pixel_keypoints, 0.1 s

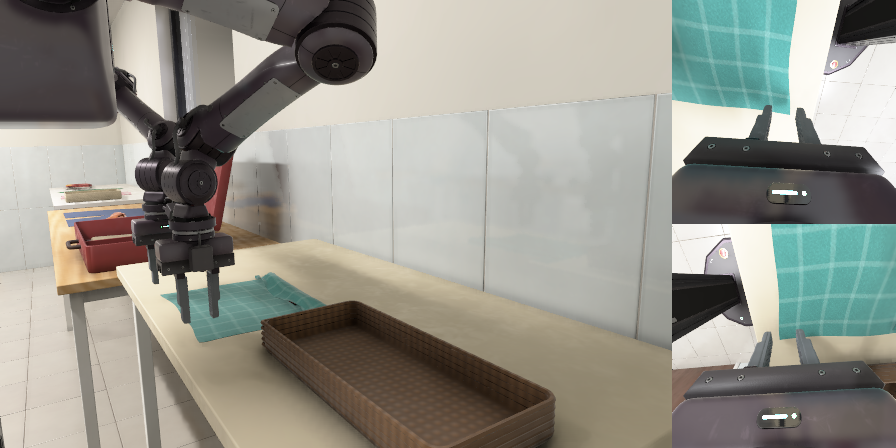R -218 141 772, 3 99 17, 86 -11 49, 34. L -348 107 994, 3 99 16, -86 11 -50, 34. Base. Camera 302, -3 -99 -16

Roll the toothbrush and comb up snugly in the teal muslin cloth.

R360541506349655505382644505 L327507503318596503345589503 B500500500
